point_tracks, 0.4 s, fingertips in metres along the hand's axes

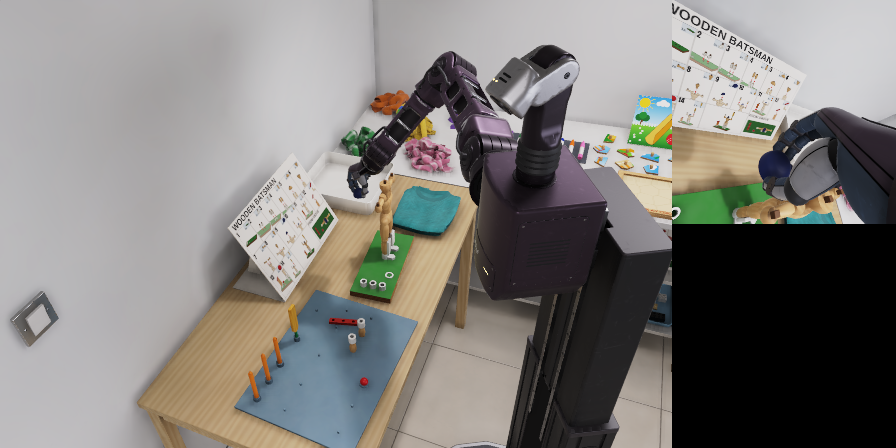R 66 -93 1667, 7 77 63, -53 -51 68, 25, tips 13 20 104, 21 58 105, 5 58 105, -9 36 47, -18 35 43. Base. Camera 1335, -8 -77 -63
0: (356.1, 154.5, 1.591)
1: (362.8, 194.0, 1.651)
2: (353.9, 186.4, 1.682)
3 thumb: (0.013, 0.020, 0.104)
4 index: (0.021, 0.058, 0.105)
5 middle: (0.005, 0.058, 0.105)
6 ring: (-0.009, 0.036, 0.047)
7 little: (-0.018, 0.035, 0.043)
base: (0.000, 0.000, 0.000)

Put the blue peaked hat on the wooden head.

0: (364.2, 147.4, 1.600)
1: (367.6, 186.3, 1.664)
2: (364.6, 180.5, 1.687)
3 thumb: (0.013, 0.034, 0.100)
4 index: (0.020, 0.050, 0.103)
5 middle: (0.004, 0.053, 0.103)
